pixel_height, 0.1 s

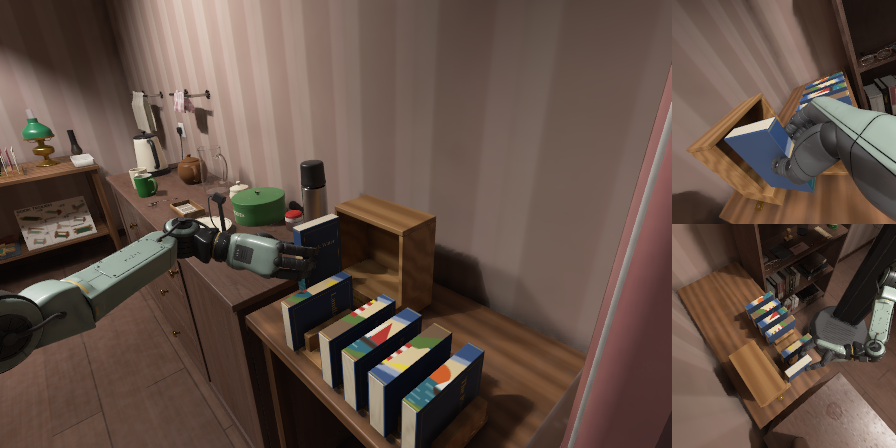R -94 385 727, 72 40 57, 64 -4 -77, 24, tips 20 35 148, 27 79 150, 6 79 150, -16 78 145. Camera 525, -2 40 91, 100 6 0

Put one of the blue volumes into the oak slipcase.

R308250137498499502485t500535486i499478493m500490497r500495499
